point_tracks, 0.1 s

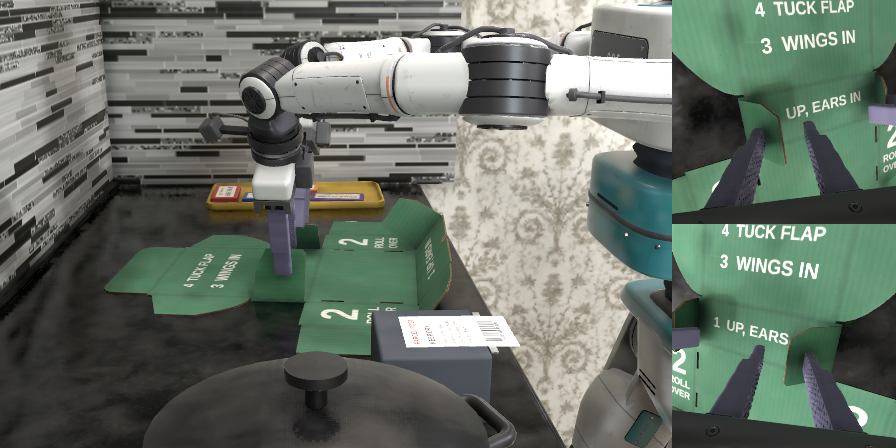R -59 -3 1273, -3 100 -9, 7 9 99, 45. L -71 40 1128, 3 78 62, 7 -62 78, 45. Base. Camera 1291, 0 -96 -28
0: (300.6, 145.9, 1.283)
1: (295.1, 219.1, 1.241)
2: (300.0, 222.8, 1.305)
10: (278.3, 181.9, 1.053)
11: (287.0, 236.9, 1.153)
12: (281.3, 267.4, 1.102)
base: (0.000, 0.000, 0.000)

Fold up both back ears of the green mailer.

0: (300.1, 160.3, 1.283)
1: (293.8, 231.0, 1.229)
2: (298.6, 238.1, 1.293)
10: (279.4, 196.1, 1.067)
11: (288.8, 243.1, 1.173)
12: (283.5, 276.1, 1.126)
